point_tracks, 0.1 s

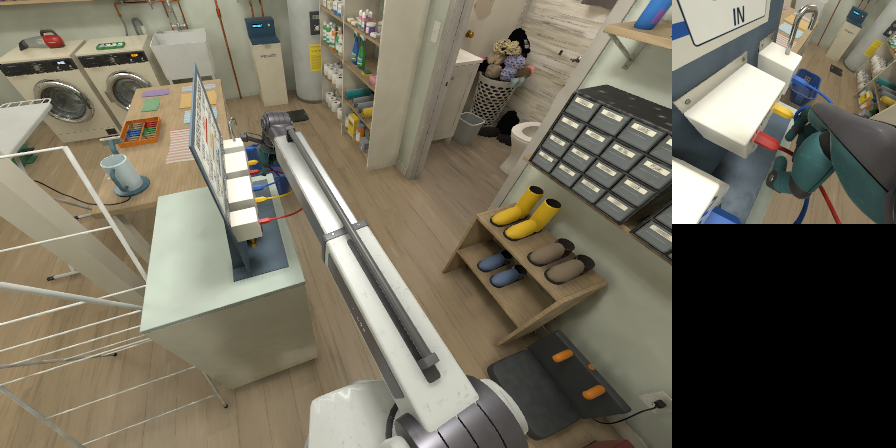R -264 -185 940, -22 82 52, -32 -57 76, 10, tips 17 27 104, 18 69 105, 6 36 87, -9 31 78, -18 33 70. Base. Head 0 49. Camera 1682, 0 -66 -75
0: (263.8, 138.2, 0.877)
1: (261.6, 173.2, 0.928)
2: (260.8, 169.7, 0.951)
3: (0.017, 0.027, 0.104)
4: (0.018, 0.069, 0.105)
5: (0.006, 0.036, 0.087)
6: (-0.009, 0.031, 0.078)
7: (-0.018, 0.033, 0.070)
base: (0.000, 0.000, 0.000)
head: (0.000, 0.849)

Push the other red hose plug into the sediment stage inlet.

0: (263.5, 126.9, 0.849)
1: (261.4, 163.9, 0.898)
2: (260.3, 160.4, 0.923)
3: (0.017, 0.026, 0.104)
4: (0.017, 0.070, 0.105)
5: (0.006, 0.035, 0.086)
7: (-0.018, 0.033, 0.071)
head: (0.000, 0.847)
